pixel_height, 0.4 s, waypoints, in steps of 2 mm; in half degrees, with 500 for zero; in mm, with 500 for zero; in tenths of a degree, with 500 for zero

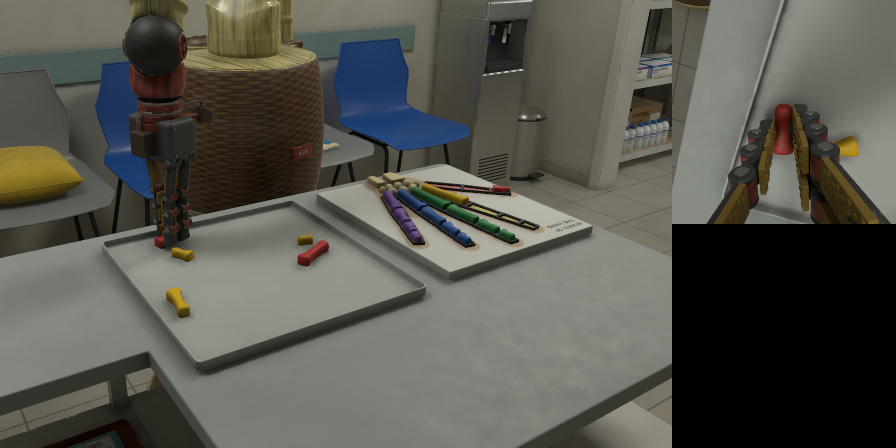R -248 439 964, 0 100 0, 82 0 -57, 15. Base. Camera 1289, 1 40 91, 100 -2 0

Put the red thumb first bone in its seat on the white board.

R181202444499499500485 B500500500
